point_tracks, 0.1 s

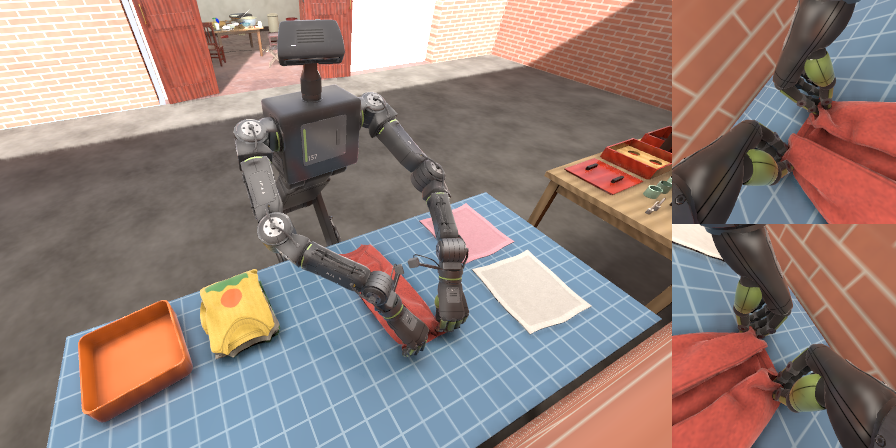R 200 324 841, 1 74 68, 86 33 -38, 0, tips 16 38 126, 23 54 127, 4 53 126, -13 47 122, -27 49 109. L 299 286 885, 0 74 67, -2 -67 74, 0, tips 17 -44 124, 21 -61 125, 3 -53 127, -13 -49 122, -28 -51 110. Base. Camera 1607, 0 -74 -68
0: (415.2, 317.9, 0.760)
1: (404.4, 339.2, 0.844)
2: (411.5, 342.8, 0.837)
3: (0.016, 0.038, 0.126)
4: (0.023, 0.054, 0.127)
5: (0.004, 0.053, 0.126)
6: (-0.013, 0.047, 0.122)
7: (-0.027, 0.049, 0.109)
10: (448.6, 298.3, 0.804)
11: (437.4, 318.9, 0.892)
12: (439.3, 325.2, 0.877)
13: (0.017, -0.044, 0.124)
14: (0.021, -0.061, 0.125)
15: (0.003, -0.053, 0.127)
16: (-0.013, -0.049, 0.122)
17: (-0.028, -0.051, 0.110)
base: (0.000, 0.000, 0.000)

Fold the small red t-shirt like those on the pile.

0: (414.1, 317.9, 0.763)
1: (403.1, 339.0, 0.848)
2: (410.0, 342.5, 0.841)
3: (0.019, 0.074, 0.108)
4: (0.019, 0.033, 0.118)
5: (0.005, 0.042, 0.121)
10: (447.8, 298.1, 0.808)
11: (436.8, 318.2, 0.897)
12: (438.6, 324.5, 0.882)
13: (0.019, -0.075, 0.108)
14: (0.020, -0.044, 0.119)
15: (0.005, -0.041, 0.120)
